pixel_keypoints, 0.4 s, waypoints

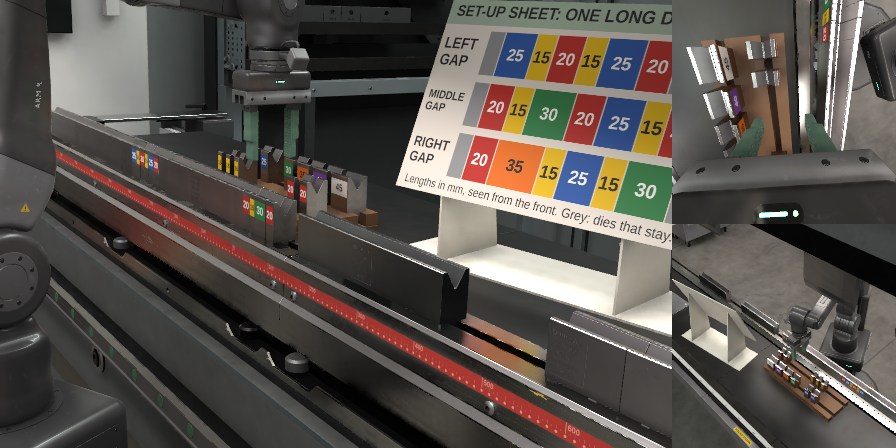R -99 -112 1305, -3 97 25, -83 12 -55, 55. Base. Camera 339, 3 -97 -25

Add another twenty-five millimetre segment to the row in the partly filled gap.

R431263575449371573409376576
